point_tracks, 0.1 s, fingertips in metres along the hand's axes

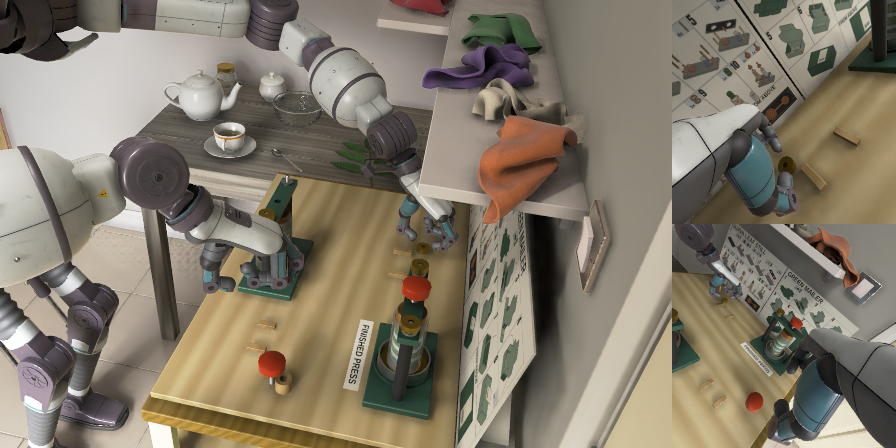R -123 97 899, -3 81 59, 99 -5 13, 29, tips 24 24 134, 25 92 135, 8 54 93. L 195 44 1343, -4 81 58, -84 -34 42, 22, tips 24 -29 133, 25 -87 135, 9 -55 93. Base. Camera 841, 6 -81 -58
0: (247.4, 223.3, 0.828)
1: (234.9, 290.0, 0.896)
2: (268.2, 287.9, 0.902)
3 thumb: (0.024, 0.024, 0.134)
4 index: (0.025, 0.092, 0.135)
5 middle: (0.008, 0.054, 0.093)
10: (430.4, 197.3, 1.273)
11: (414.8, 239.6, 1.352)
12: (432.0, 246.3, 1.334)
13 thumb: (0.024, -0.029, 0.133)
14 index: (0.025, -0.087, 0.135)
15 middle: (0.009, -0.055, 0.093)
base: (0.000, 0.000, 0.000)

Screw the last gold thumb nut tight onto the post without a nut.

0: (247.5, 223.3, 0.828)
1: (235.0, 290.0, 0.896)
2: (268.3, 287.8, 0.902)
10: (429.5, 202.0, 1.281)
11: (414.2, 243.9, 1.359)
12: (431.2, 250.5, 1.342)
13 thumb: (0.024, -0.028, 0.133)
14 index: (0.025, -0.088, 0.135)
base: (0.000, 0.000, -0.001)
